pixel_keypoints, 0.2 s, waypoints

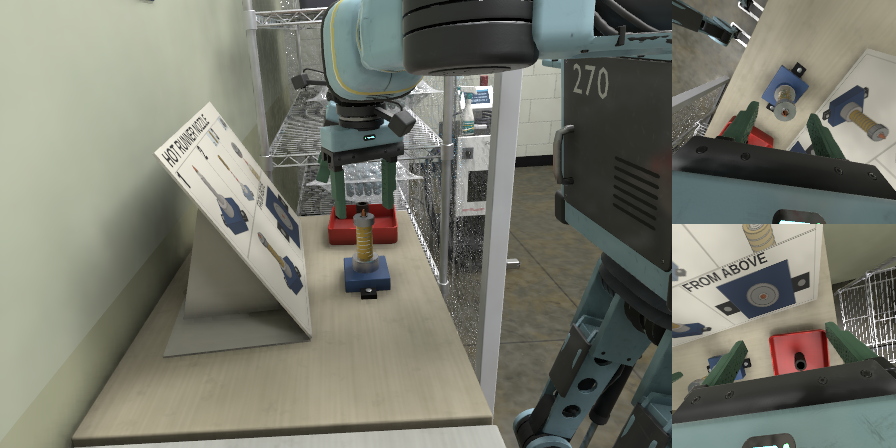R -23 -107 875, -29 89 36, -1 -38 93, 110. L 43 -29 713, 6 92 38, -92 20 -33, 68. Base. Camera 375, -6 -92 -38

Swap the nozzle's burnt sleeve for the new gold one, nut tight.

R506318500 L533299458499437451572417469
